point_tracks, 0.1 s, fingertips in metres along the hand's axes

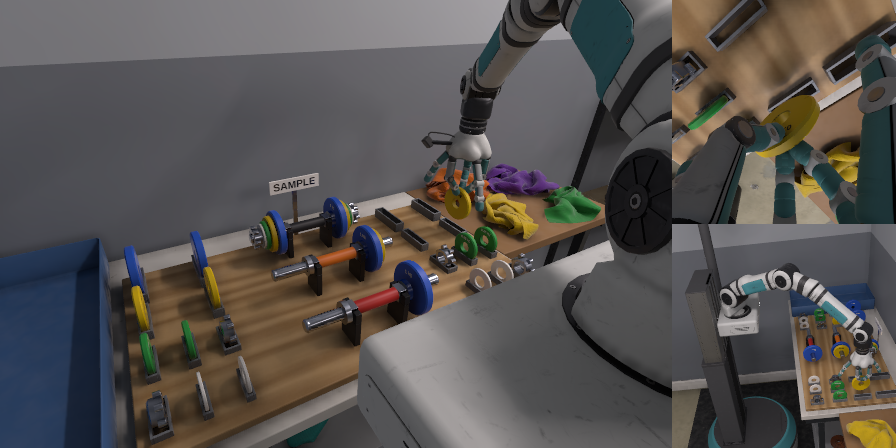R 315 -88 980, -1 86 50, 88 -23 41, 8, tips 0 -13 146, 92 -30 144, 6 10 146, -6 10 146, -92 -30 144. Base. Camera 561, 1 -87 -50
0: (468.5, 142.2, 0.920)
1: (455.6, 189.3, 0.975)
2: (463.8, 187.1, 0.986)
3 thumb: (0.000, -0.013, 0.146)
4 index: (0.092, -0.030, 0.144)
5 middle: (0.006, 0.010, 0.146)
6 ring: (-0.006, 0.010, 0.146)
7 little: (-0.092, -0.030, 0.144)
base: (0.000, 0.000, 0.000)

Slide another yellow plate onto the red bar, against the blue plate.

0: (469.3, 137.6, 0.871)
1: (454.5, 187.8, 0.924)
2: (465.5, 185.0, 0.938)
3 thumb: (0.000, 0.018, 0.122)
4 index: (0.091, -0.029, 0.145)
5 middle: (-0.006, -0.013, 0.128)
6 ring: (0.006, -0.014, 0.127)
7 little: (-0.091, -0.030, 0.145)
